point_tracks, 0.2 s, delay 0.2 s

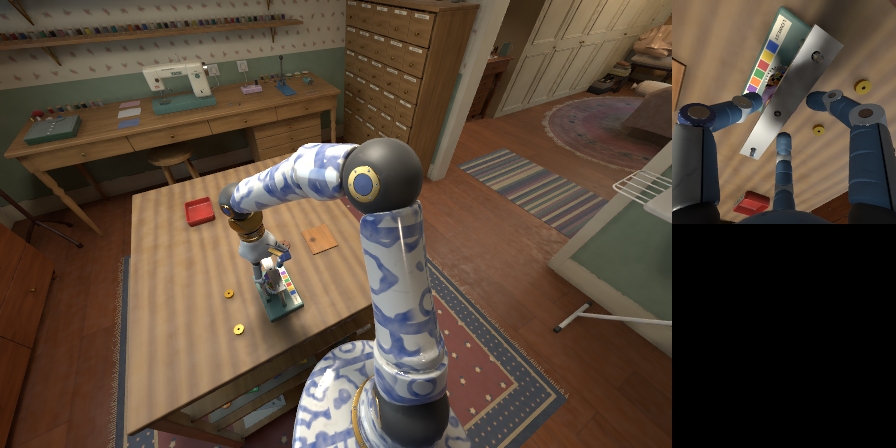R -188 125 697, 4 69 73, -86 39 -32, 51, tips 0 -33 146, 29 17 146, -29 17 147. Base. Camera 720, 0 -70 -72
0: (254.9, 240.6, 0.610)
1: (278.7, 262.7, 0.709)
2: (254.2, 274.2, 0.686)
3: (0.000, -0.033, 0.146)
4: (0.029, 0.017, 0.146)
5: (-0.029, 0.017, 0.147)
base: (0.000, 0.000, 0.000)

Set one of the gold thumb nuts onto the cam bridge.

0: (254.1, 232.4, 0.592)
1: (277.2, 257.1, 0.690)
2: (252.0, 268.1, 0.666)
